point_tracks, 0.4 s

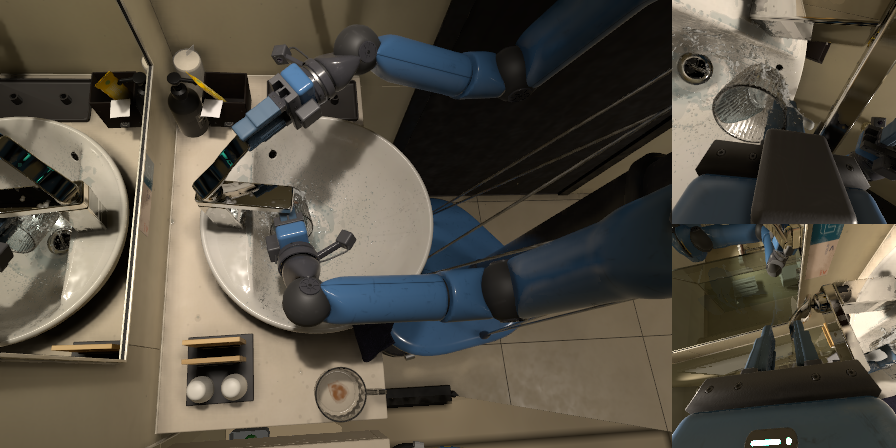R -139 -137 678, -77 63 -9, 6 21 98, 28. L -93 -30 820, -22 -66 72, -10 -72 -69, 7. Camera 909, 8 -32 -95
0: (305.9, 88.0, 0.689)
1: (241.5, 127.9, 0.655)
2: (249.6, 140.7, 0.702)
10: (295.5, 252.4, 0.734)
11: (284.0, 201.7, 0.811)
12: (286.6, 212.5, 0.830)

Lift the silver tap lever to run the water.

0: (306.2, 88.0, 0.689)
1: (241.8, 127.8, 0.655)
2: (249.9, 140.6, 0.702)
10: (289.1, 253.7, 0.731)
11: (277.7, 205.0, 0.811)
12: (282.2, 212.3, 0.825)
